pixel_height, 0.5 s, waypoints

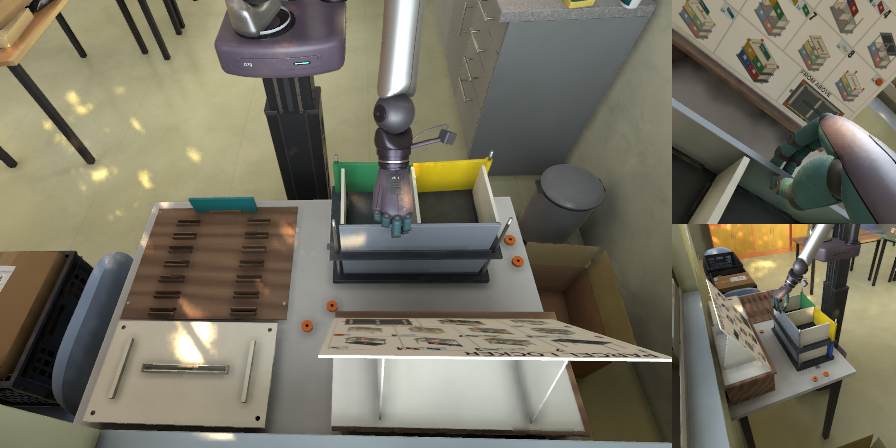R 92 689 473, 0 100 0, -2 0 -100, 3, tips 15 38 124, 24 56 125, 6 56 125, -9 41 58, -21 41 52. Base. Camera 917, -5 82 57, 100 6 0

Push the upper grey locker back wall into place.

R397225228500500500512t500494500i500505500m500505500r499500500l500500500 B500500500
